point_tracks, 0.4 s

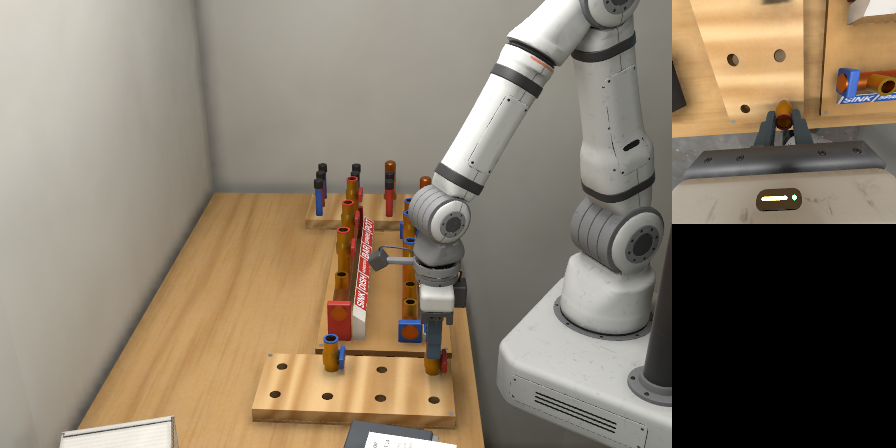R 150 187 1154, 2 90 43, 8 -43 90, 23. Base. Camera 749, -2 -90 -43
0: (435.3, 276.4, 1.102)
1: (432.7, 351.9, 1.135)
2: (431.6, 335.9, 1.174)
base: (0.000, 0.000, 0.000)

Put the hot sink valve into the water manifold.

0: (431.6, 235.0, 1.082)
1: (429.0, 311.7, 1.118)
2: (428.2, 299.4, 1.150)
